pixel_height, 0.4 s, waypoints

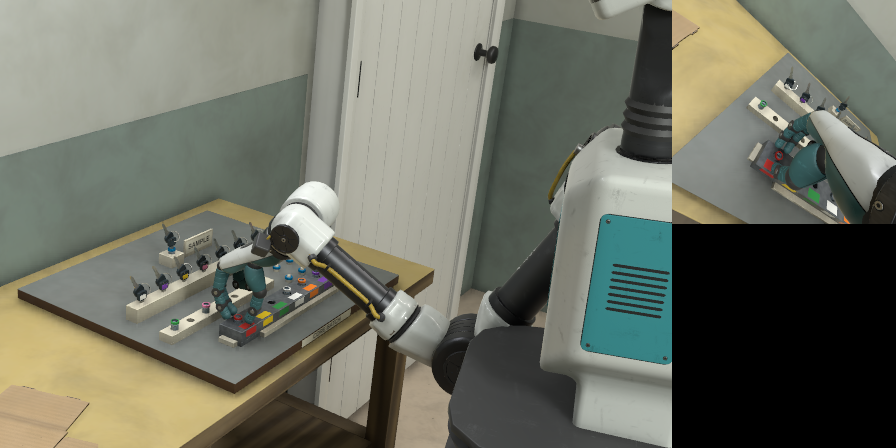R -89 710 1351, 1 100 0, -88 1 48, 21, tips 15 29 124, 24 65 125, 6 65 125, -10 40 65, -22 40 57. Base. Camera 773, 3 38 93, 100 -9 0

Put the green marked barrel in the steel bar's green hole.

R229300083500500500501t501500500i500500500m500500500r500500501l500500501 B500500500
